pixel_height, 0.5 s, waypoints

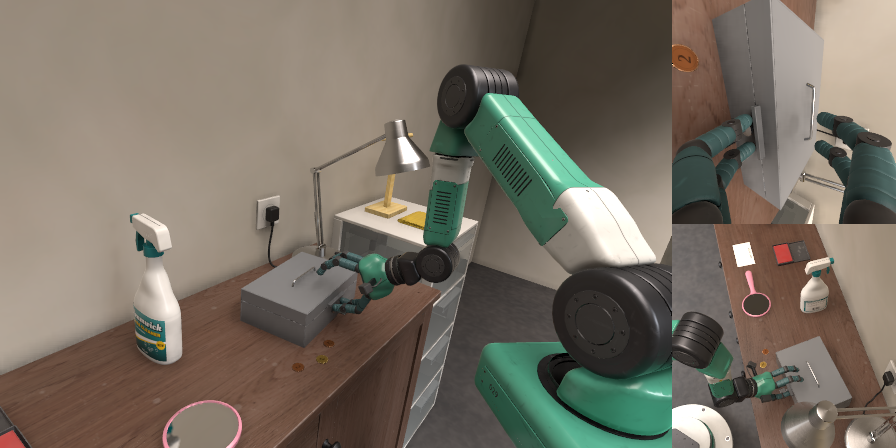R 42 446 805, -76 53 39, -47 -85 24, 72, tips 18 -43 147, 18 45 147, -18 45 146, -18 -44 147. Camera 534, 4 34 94, 99 -10 0

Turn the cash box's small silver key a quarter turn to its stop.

R338287088498501501502t500498500i500500500m500500500r500499500
